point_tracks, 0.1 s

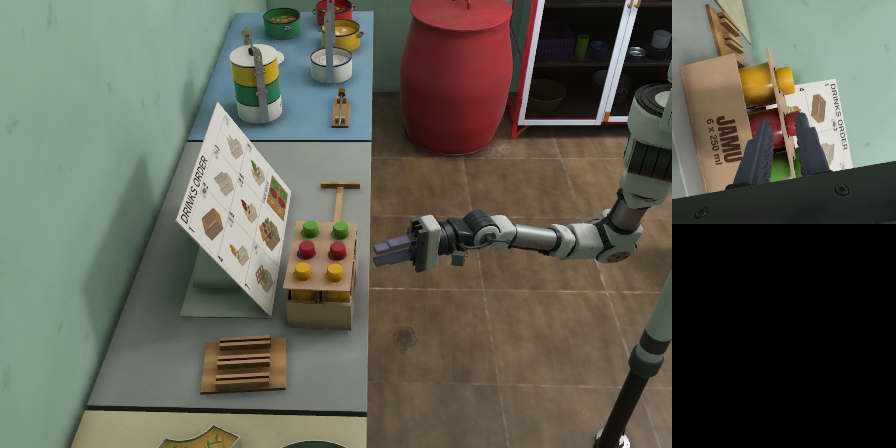R 89 62 1374, -95 23 -22, -3 -75 -66, 22. Base. Camera 1065, -3 -76 -65
0: (433.7, 240.0, 1.401)
1: (379.0, 261.4, 1.387)
2: (379.3, 246.4, 1.360)
base: (0.000, 0.000, 0.000)

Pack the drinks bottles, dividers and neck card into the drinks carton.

0: (448.6, 233.4, 1.403)
1: (394.1, 259.9, 1.399)
2: (395.0, 234.6, 1.353)
